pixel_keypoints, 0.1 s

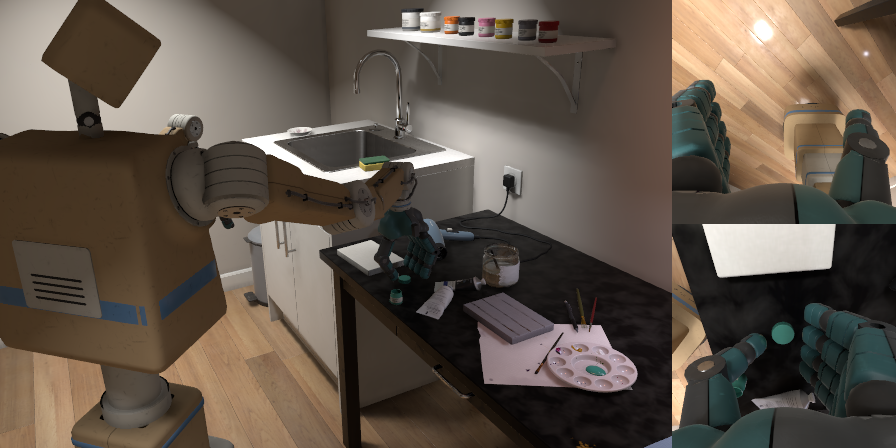R 187 119 1656, 11 91 40, 90 -26 35, 46, tips 0 -37 181, 43 35 184, 14 35 184, -14 35 184, -43 35 184. L -398 -16 1764, 5 93 37, 94 8 -32, 156, tips 0 97 180, 43 -93 183, 14 -93 183, -14 -93 183, -43 -93 183. Camera 1525, -5 -93 -37

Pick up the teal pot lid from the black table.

R564510503559574504577566502t500505500i500495500m500495500r500495500l500495500 L357431500389494500336487500
